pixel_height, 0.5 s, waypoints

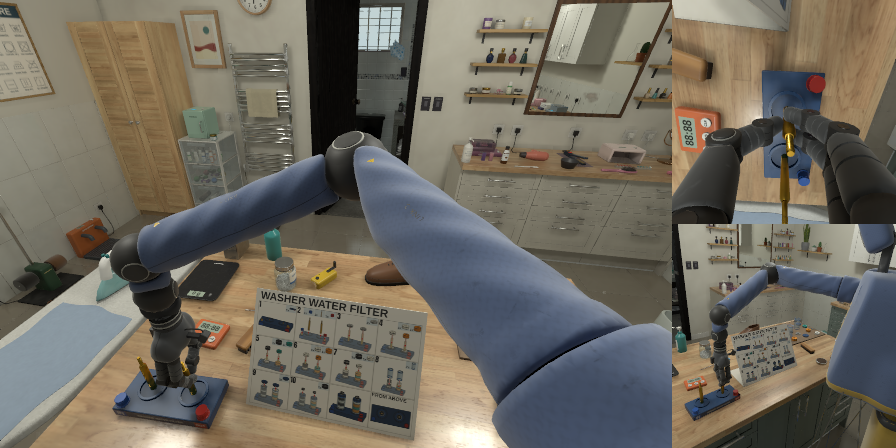R -361 695 456, 0 100 0, -16 0 -99, 0, tips 0 -12 176, 15 8 177, -15 14 177. Base. Camera 801, 0 51 86, 100 0 0

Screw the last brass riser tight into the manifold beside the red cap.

R188373107499612500500t500506498i500498499m500496498 B501499500
